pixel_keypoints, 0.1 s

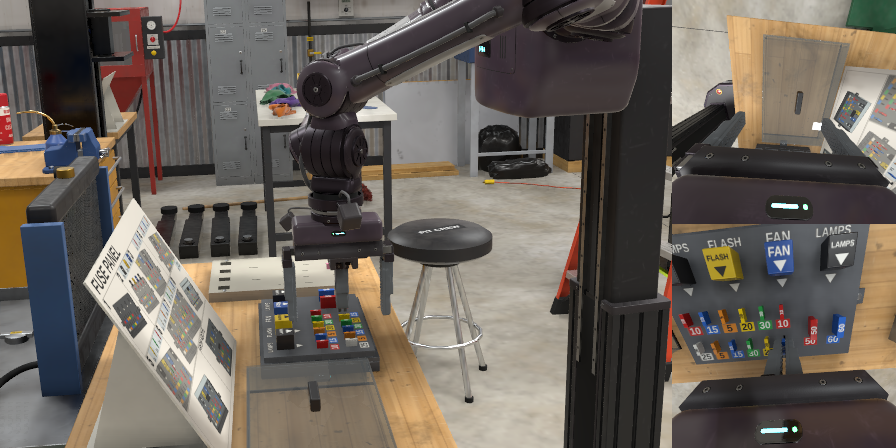R 11 131 1503, 3 96 27, -10 -26 96, 4. L 4 108 1130, 3 96 26, -99 6 -9, 110. Base. Camera 565, -3 -96 -26

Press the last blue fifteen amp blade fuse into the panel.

R503516501506618502505613499 L499490500 B500500500
